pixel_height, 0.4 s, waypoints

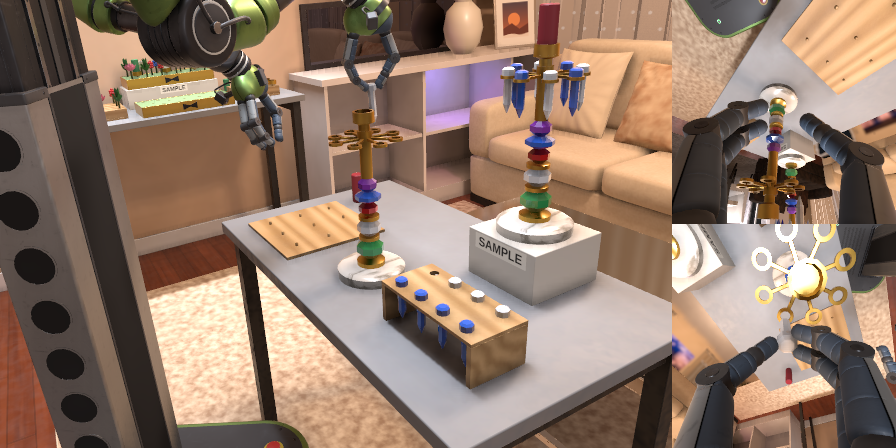R 57 164 1084, 2 100 0, -99 2 -14, 13, tips 0 -14 145, 12 16 146, -12 16 146. L -152 269 1127, 31 94 -14, 43 0 90, 31, tips 0 25 145, 12 -24 147, -12 -24 147. Base. Camera 538, -3 39 92, 100 7 0

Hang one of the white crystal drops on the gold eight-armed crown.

R372088360500500500488t500508497i500492497m500492498 L271137269500500500499t500500500i500500500m500500500 B501501500
